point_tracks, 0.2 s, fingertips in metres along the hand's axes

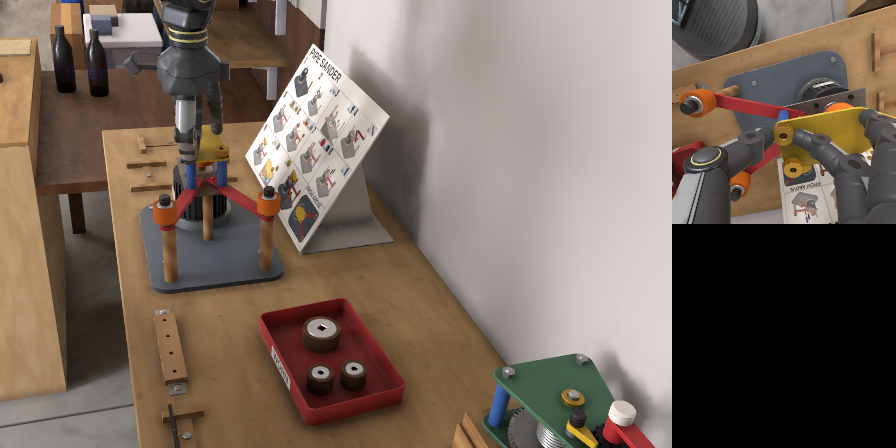R -247 -134 1234, -7 86 51, -1 -51 86, 19, tips 0 -23 175, 30 95 176, 0 19 177, -30 96 175. Camera 1572, 7 -86 -51
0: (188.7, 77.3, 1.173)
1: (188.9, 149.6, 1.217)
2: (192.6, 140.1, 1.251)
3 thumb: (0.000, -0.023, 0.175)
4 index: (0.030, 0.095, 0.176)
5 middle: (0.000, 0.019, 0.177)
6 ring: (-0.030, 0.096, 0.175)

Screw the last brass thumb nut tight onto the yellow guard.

0: (186.4, 76.6, 1.171)
1: (184.7, 146.7, 1.222)
2: (192.6, 141.7, 1.242)
3 thumb: (0.000, -0.004, 0.167)
5 middle: (0.000, -0.008, 0.164)
6 ring: (-0.030, 0.094, 0.176)
